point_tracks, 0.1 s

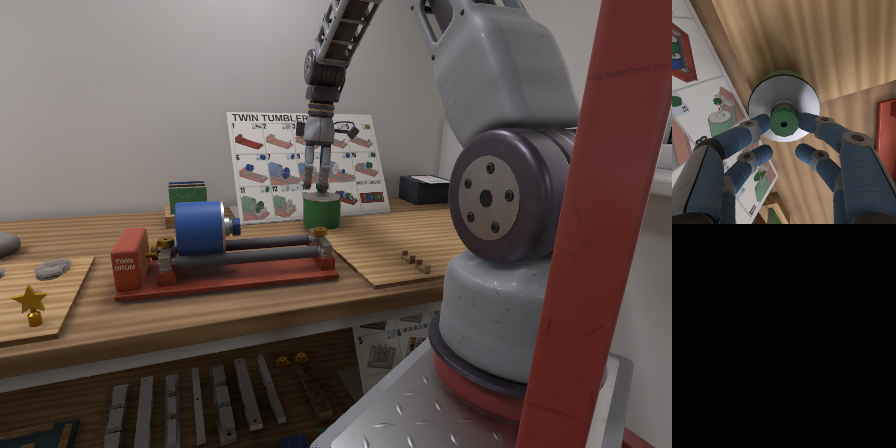R -49 -99 948, -10 96 28, 8 28 -96, 25, tips 18 -20 147, 18 21 147, -18 20 147, -18 -21 146. Base. Camera 290, 3 -96 -28
0: (318.5, 129.2, 0.915)
1: (313.9, 179.4, 0.970)
2: (314.5, 182.9, 0.927)
3: (0.018, -0.020, 0.147)
4: (0.018, 0.021, 0.147)
5: (-0.018, 0.020, 0.147)
6: (-0.018, -0.021, 0.146)
base: (0.000, 0.000, 0.000)

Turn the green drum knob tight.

0: (318.5, 130.5, 0.917)
1: (315.2, 181.0, 0.966)
2: (313.2, 183.2, 0.938)
3: (0.018, -0.010, 0.143)
4: (0.018, 0.007, 0.142)
5: (-0.018, 0.008, 0.142)
6: (-0.018, -0.010, 0.142)
